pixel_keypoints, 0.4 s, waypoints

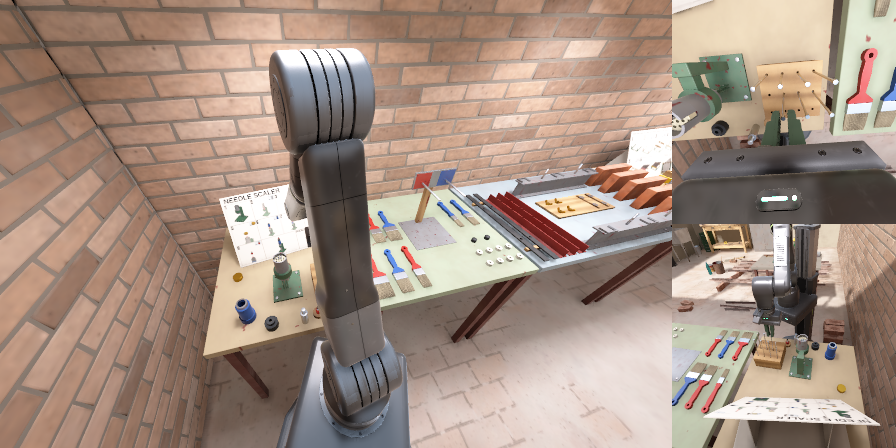R -38 103 770, 1 74 67, 97 -17 17, 10. Base. Camera 768, 0 -75 -66

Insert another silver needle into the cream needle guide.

R486499489485539490490538488 B500500500
